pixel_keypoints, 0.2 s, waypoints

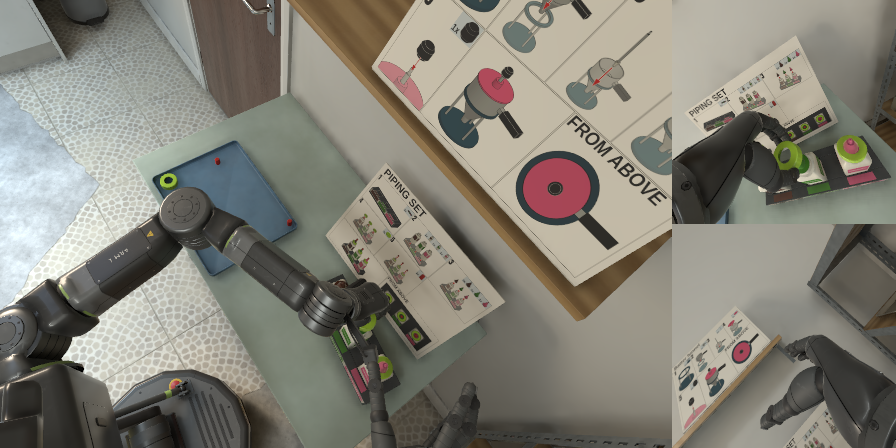R 104 195 496, 22 -91 35, 96 15 -22, 96, tips 15 -12 123, 21 106 124, 4 106 125, -13 107 122, -28 104 102. L 66 204 863, -4 54 84, -80 49 -35, 40, tips 15 -17 124, 24 -71 125, 6 -73 125, -10 -43 56, -22 -42 51. Base. Camera 1067, 13 -44 -89

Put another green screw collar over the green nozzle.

R567880501537717501631750501 L533614534519653534535636527t501478495i499511498m500512497r500500500l500500500 B500500500
